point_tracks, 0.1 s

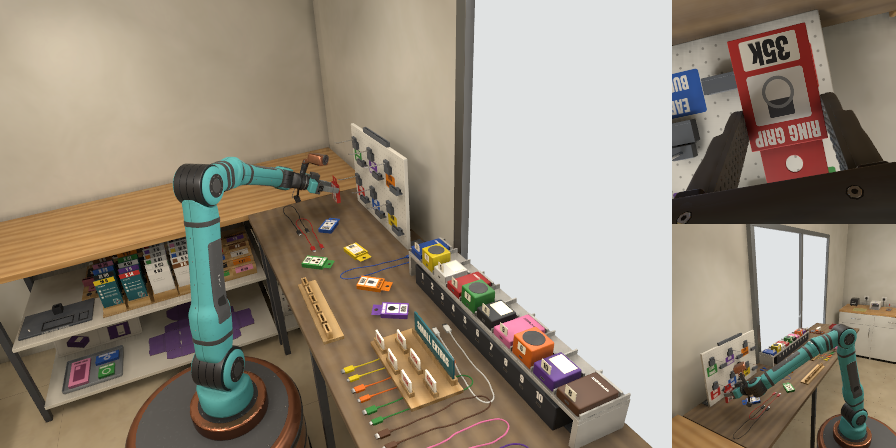R -12 -151 2026, 89 13 44, -35 -42 84, 55. Camera 1759, -11 -87 -48
0: (305.6, 181.6, 1.974)
1: (335.3, 189.9, 1.995)
2: (329.1, 183.4, 2.057)

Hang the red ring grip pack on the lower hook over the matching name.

0: (306.2, 181.8, 1.975)
1: (335.8, 189.7, 1.997)
2: (329.9, 183.6, 2.057)
